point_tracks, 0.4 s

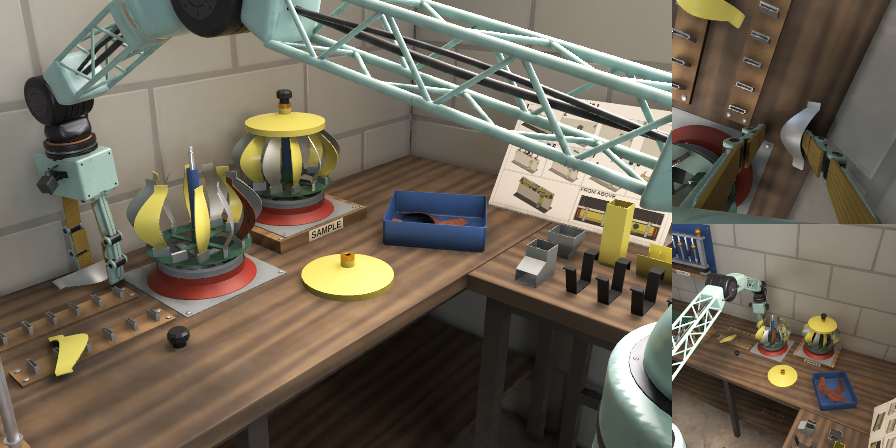R -463 82 1282, 5 90 43, -86 -18 47, 74. Base. Camera 1371, -1 -92 -38
0: (85.6, 209.3, 1.230)
1: (115.7, 270.0, 1.260)
2: (82.5, 260.0, 1.304)
base: (0.000, 0.000, 0.000)

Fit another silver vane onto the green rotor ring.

0: (86.9, 212.4, 1.233)
1: (109.4, 270.7, 1.272)
2: (90.3, 264.7, 1.298)
